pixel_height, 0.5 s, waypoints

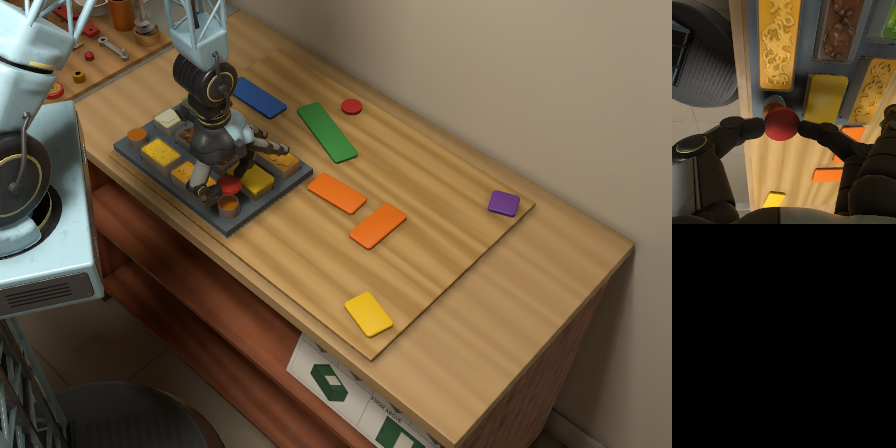R -187 1140 1100, 6 100 6, 66 -9 75, 39, tips 0 -36 158, 30 125 156, 0 27 161, -30 124 157. Base. Camera 1243, 1 75 66, 100 -2 0

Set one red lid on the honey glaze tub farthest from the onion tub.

R225191084500504501485t500503499i500500500m500495498r500502499 B500500500
